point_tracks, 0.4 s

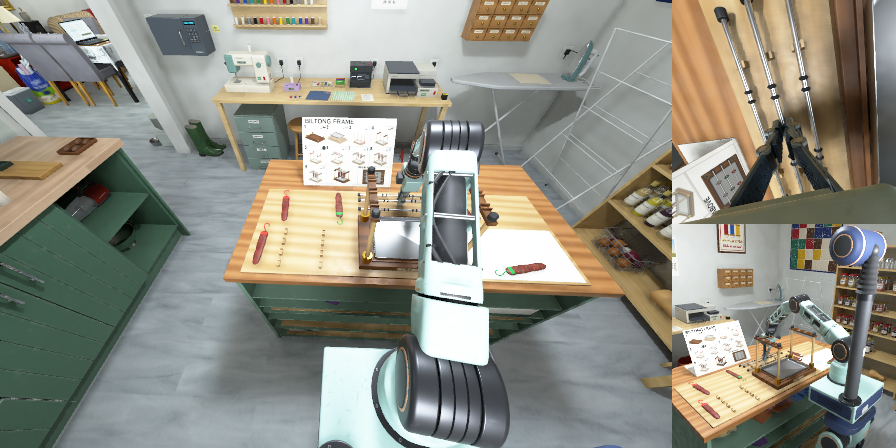R 280 -104 969, 1 46 89, -3 89 -46, 6. Base. Camera 718, 0 -65 -76
0: (407.5, 181.6, 0.863)
1: (399.4, 196.4, 0.975)
2: (400.0, 201.4, 0.964)
base: (0.000, 0.000, 0.000)

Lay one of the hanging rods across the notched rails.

0: (415.4, 164.8, 0.789)
1: (405.4, 182.2, 0.902)
2: (405.9, 186.4, 0.894)
